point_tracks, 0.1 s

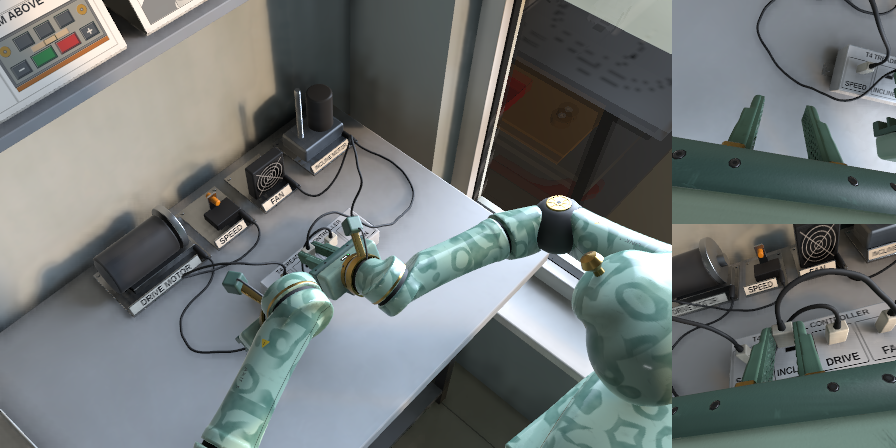R -42 51 1298, -61 -21 76, 72 -55 42, 21. L -110 169 1142, -29 30 91, 70 -58 42, 42. Base. Camera 1162, -1 -59 -81
0: (354.4, 270.1, 1.206)
1: (302.1, 258.9, 1.289)
2: (319.4, 245.5, 1.307)
10: (280.6, 319.5, 1.033)
11: (277.5, 320.7, 1.155)
12: (247.6, 346.9, 1.129)
base: (0.000, 0.000, 0.000)

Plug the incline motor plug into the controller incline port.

0: (355.8, 273.0, 1.214)
1: (306.7, 258.1, 1.299)
2: (314.9, 251.2, 1.307)
10: (280.6, 319.5, 1.033)
11: (277.5, 320.7, 1.155)
12: (247.6, 346.9, 1.130)
